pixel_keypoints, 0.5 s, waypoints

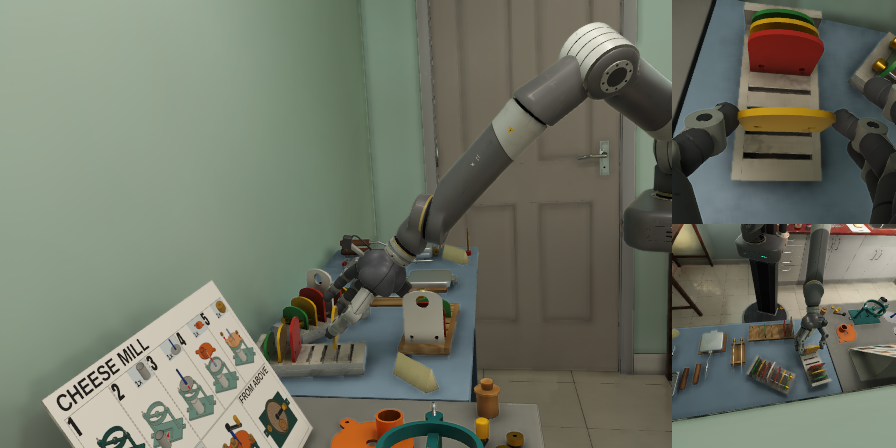R 4 188 1310, -64 71 30, 11 -30 95, 78, tips 0 -49 175, 30 73 178, 0 52 178, -30 73 178. Base. Camera 1395, -8 -98 -20

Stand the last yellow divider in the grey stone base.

R540589502499663508503635497t500505499i500500500m500492500r500500500 B500500500
